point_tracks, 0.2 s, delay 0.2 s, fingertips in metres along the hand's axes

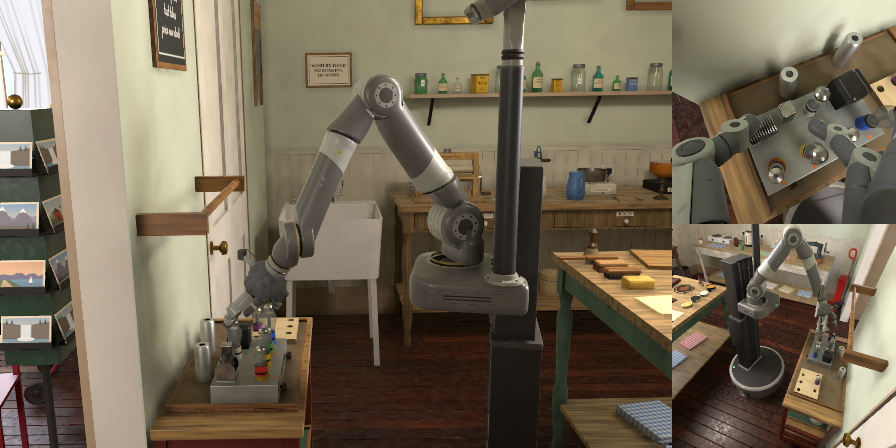R -245 232 1649, -55 70 45, 46 -19 87, 58, tips 0 -42 176, 30 123 158, 0 40 178, -30 122 159. Base. Camera 1540, -1 -98 -20
0: (263.0, 282.9, 1.596)
1: (230.1, 318.8, 1.615)
2: (248.1, 309.1, 1.683)
3 thumb: (0.000, -0.042, 0.176)
4 index: (0.030, 0.123, 0.158)
5 middle: (0.000, 0.040, 0.178)
6 ring: (-0.030, 0.122, 0.159)
base: (0.000, 0.000, 0.000)

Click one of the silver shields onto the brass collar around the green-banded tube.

0: (245.6, 273.9, 1.648)
1: (216.6, 314.4, 1.644)
2: (227.9, 304.4, 1.720)
4 index: (0.030, 0.124, 0.157)
6 ring: (-0.030, 0.124, 0.158)
